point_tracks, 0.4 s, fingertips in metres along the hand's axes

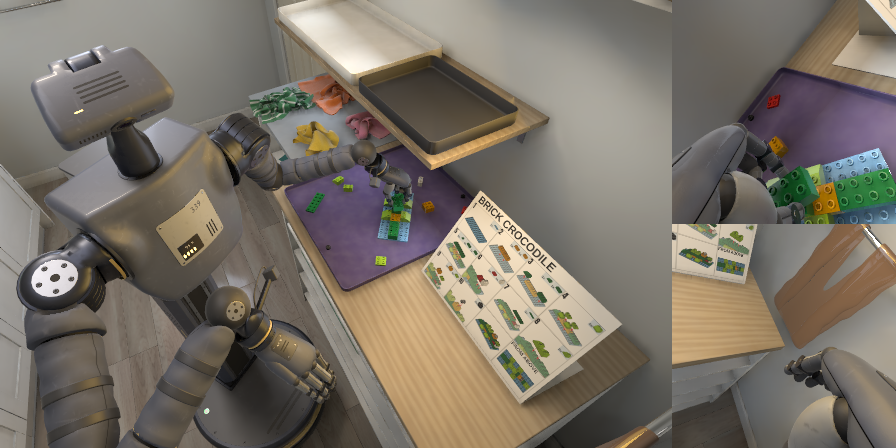R -62 285 759, 7 67 74, 92 25 -32, 96, tips 15 -12 123, 21 106 124, 4 106 125, -13 107 122, -28 104 102. L 197 -73 1245, 7 66 75, -100 9 1, 13, tips 15 -27 124, 15 -67 125, 7 -45 63, -10 -42 56, -22 -42 51. Base. Camera 976, -7 -67 -74
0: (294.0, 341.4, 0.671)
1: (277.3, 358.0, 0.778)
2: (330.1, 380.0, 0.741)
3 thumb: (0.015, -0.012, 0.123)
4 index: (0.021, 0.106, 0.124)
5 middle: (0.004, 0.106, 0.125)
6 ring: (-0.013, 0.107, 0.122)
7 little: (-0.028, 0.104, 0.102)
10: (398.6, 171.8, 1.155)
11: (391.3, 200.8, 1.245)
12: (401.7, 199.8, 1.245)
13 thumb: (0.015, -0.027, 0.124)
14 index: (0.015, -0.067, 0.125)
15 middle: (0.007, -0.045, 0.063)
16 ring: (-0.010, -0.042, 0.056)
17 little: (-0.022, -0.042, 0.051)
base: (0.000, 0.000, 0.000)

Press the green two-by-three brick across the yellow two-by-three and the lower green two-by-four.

0: (294.0, 341.4, 0.671)
1: (277.3, 358.1, 0.777)
2: (330.1, 380.0, 0.741)
10: (397.3, 179.7, 1.144)
11: (392.4, 207.8, 1.234)
12: (398.7, 208.4, 1.230)
13 thumb: (0.019, -0.065, 0.106)
14 index: (0.021, -0.031, 0.107)
16 ring: (-0.010, -0.042, 0.057)
17 little: (-0.021, -0.042, 0.051)
